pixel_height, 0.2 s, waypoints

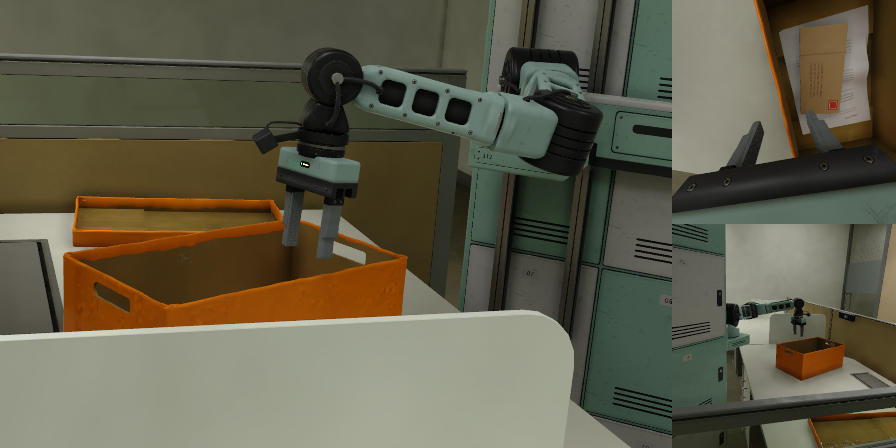R -12 379 1339, -8 99 -7, -68 0 74, 60. Camera 596, 2 25 97, 100 -7 0

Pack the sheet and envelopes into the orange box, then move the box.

R323217247500500500500
